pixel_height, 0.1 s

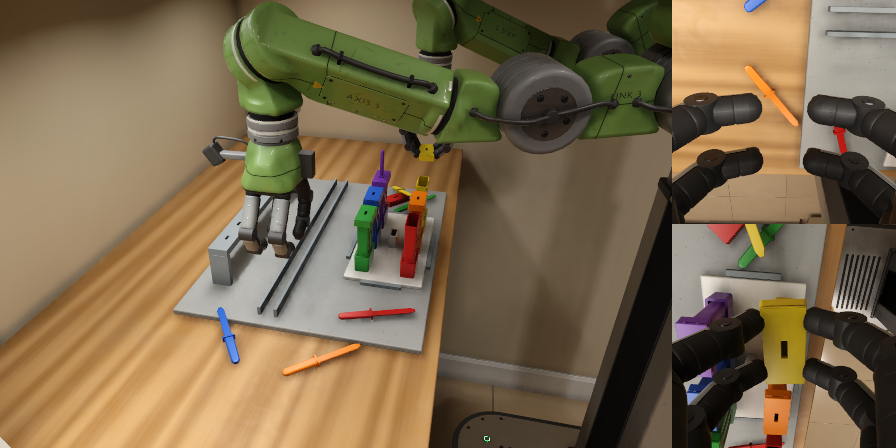R 174 377 970, -1 100 1, 99 1 -14, 21, tips 18 -18 145, 18 19 146, -18 19 146, -18 -19 146. L -74 369 601, 0 100 0, 24 0 97, 24, tips 18 20 131, 18 -20 130, -18 -20 130, -18 20 131. Base. Camera 549, 0 49 87, 100 0 0

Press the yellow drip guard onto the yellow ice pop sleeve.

R423155169499511499485t500519491i500470486m500471486r500530486 L279244179500500500501t500500500i500499500m500499500r500501499 B500500500
